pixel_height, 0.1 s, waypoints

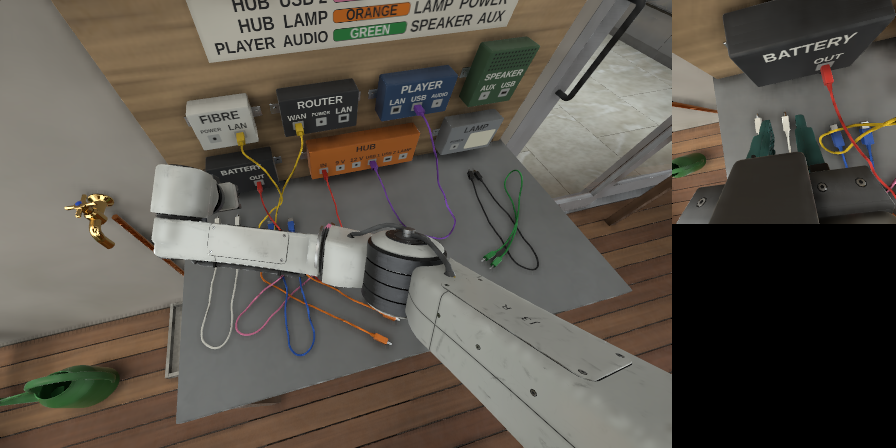R -254 503 382, -11 84 53, 98 -1 21, 29. Base. Head -14 57. Camera 602, 0 84 54, 100 0 0

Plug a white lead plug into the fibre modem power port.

R228207079500500501500 B500500500 E500499
